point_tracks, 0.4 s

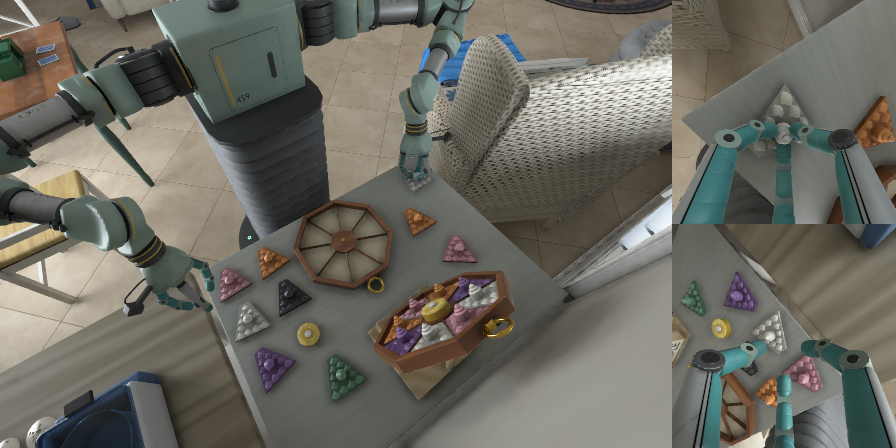R -293 163 650, 31 69 65, -68 -32 66, 46, tips 0 -31 146, 26 15 146, -27 16 147. L 254 -158 949, 18 70 69, 50 54 -68, 16, tips 0 16 146, 14 -9 146, -13 -8 145. Base. Camera 763, -3 -52 -85
0: (162.1, 264.5, 0.572)
1: (206.0, 305.5, 0.628)
2: (194.4, 290.8, 0.672)
3: (0.000, -0.031, 0.146)
4: (0.026, 0.015, 0.146)
5: (-0.027, 0.016, 0.147)
10: (415.3, 139.3, 0.866)
11: (419.0, 175.5, 0.937)
12: (411.3, 170.7, 0.962)
13: (0.000, 0.016, 0.146)
14: (0.014, -0.009, 0.146)
15: (-0.013, -0.008, 0.145)
base: (0.000, 0.000, 0.000)

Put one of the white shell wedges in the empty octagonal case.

0: (162.2, 264.4, 0.572)
1: (206.1, 305.4, 0.628)
2: (194.4, 290.7, 0.672)
4: (0.027, 0.015, 0.147)
10: (416.9, 131.8, 0.841)
11: (418.9, 168.5, 0.917)
12: (414.3, 165.7, 0.931)
13: (0.000, -0.003, 0.136)
14: (-0.008, 0.005, 0.131)
15: (0.008, 0.004, 0.131)
